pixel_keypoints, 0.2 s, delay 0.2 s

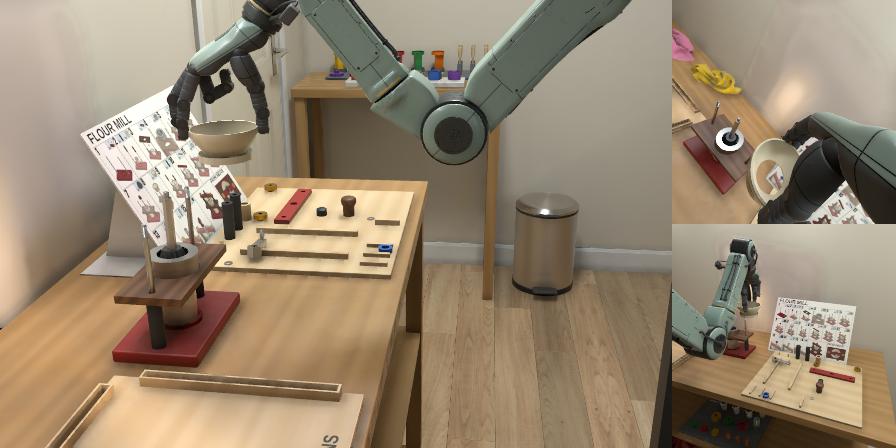R -175 -154 1221, 4 93 36, -100 6 -6, 103, tips 20 -3 148, 31 119 150, 8 119 150, -14 51 67. Base. Camera 582, -3 -93 -36

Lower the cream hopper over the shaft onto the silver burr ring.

R337216423383338426309343426t500513501i500494501m500496501r500499501 B500500500
